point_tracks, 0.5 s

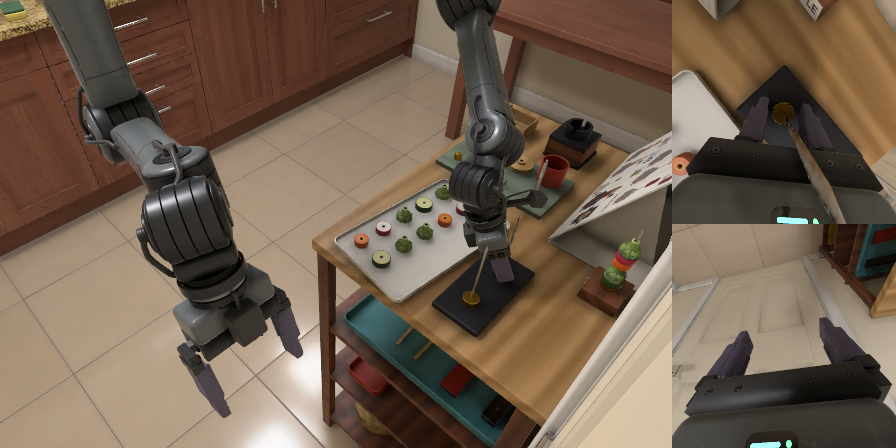R -91 171 576, 23 84 49, 72 -49 49, 94. L 316 76 947, 42 68 61, -13 70 -70, 43. Base. Camera 760, 0 -71 -71
0: (219.8, 290.9, 0.516)
1: (213.9, 404.6, 0.548)
2: (293.5, 341.6, 0.604)
10: (487.3, 220.2, 0.875)
11: (504.0, 276.5, 0.925)
12: (500.4, 251.0, 0.970)
base: (0.000, 0.000, 0.000)

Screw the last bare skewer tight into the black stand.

0: (219.9, 290.9, 0.516)
1: (214.0, 404.5, 0.548)
2: (293.6, 341.6, 0.604)
10: (487.6, 219.8, 0.875)
11: (502.9, 267.8, 0.940)
12: (502.1, 259.8, 0.954)
